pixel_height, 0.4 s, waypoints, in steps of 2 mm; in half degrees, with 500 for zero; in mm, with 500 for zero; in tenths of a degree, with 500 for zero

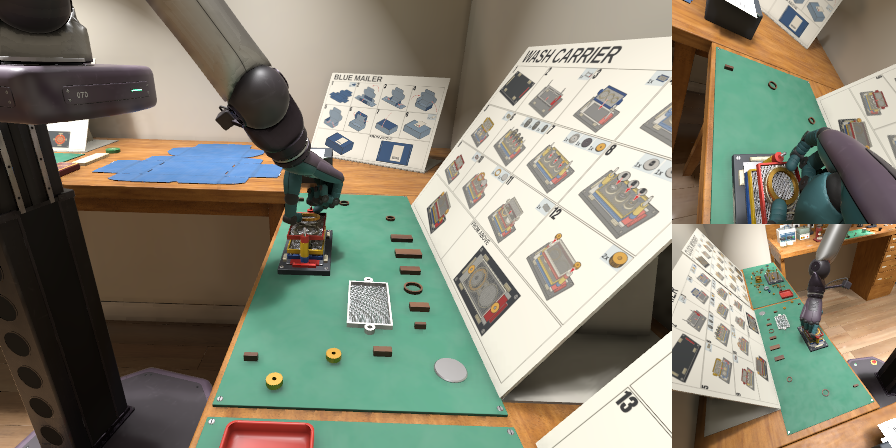R -39 251 600, 0 100 0, 60 0 80, 21, tips 17 22 106, 17 71 108, 6 45 64, -10 42 58, -22 41 52. Base. Camera 1186, 1 39 92, 100 -3 0

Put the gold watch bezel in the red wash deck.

R308220467500500500502t500498500i500502500m500500501r500500500l500500500 B500500500
